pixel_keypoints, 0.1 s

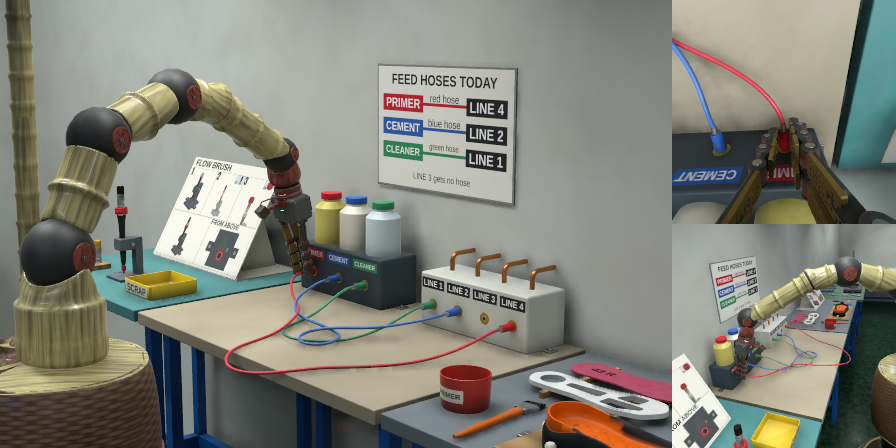R -76 99 2557, 19 93 32, -62 -14 77, 14. Base. Camera 617, -1 -98 -18

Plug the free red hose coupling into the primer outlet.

R456490499473563497460558501 B500500500
